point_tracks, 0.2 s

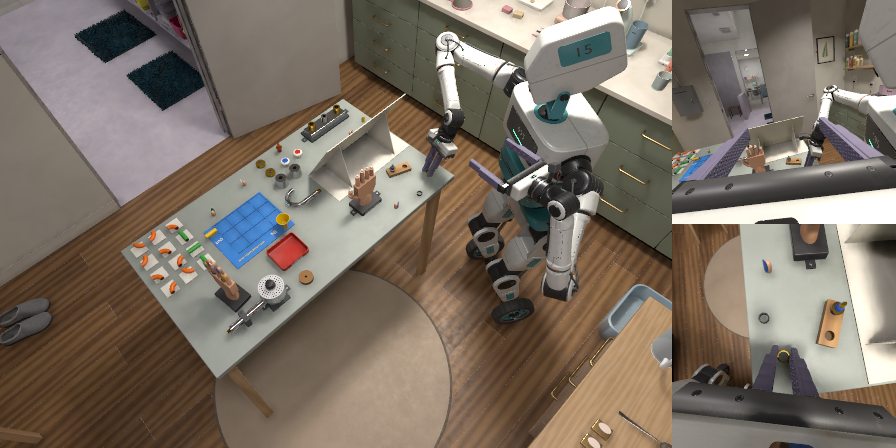R 372 -214 1893, -23 67 71, -47 -71 52, 22. L 456 -205 1369, -53 -61 59, 84 -47 26, 128. Base. Camera 1526, -7 -55 -83
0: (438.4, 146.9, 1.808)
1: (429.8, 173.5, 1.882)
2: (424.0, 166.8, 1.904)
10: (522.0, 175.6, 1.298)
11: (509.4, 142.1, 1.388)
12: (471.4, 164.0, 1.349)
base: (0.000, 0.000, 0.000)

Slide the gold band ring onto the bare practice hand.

0: (438.6, 145.8, 1.802)
1: (428.4, 170.8, 1.881)
2: (425.6, 167.5, 1.892)
10: (522.0, 175.5, 1.298)
11: (509.4, 142.1, 1.388)
12: (471.4, 164.0, 1.349)
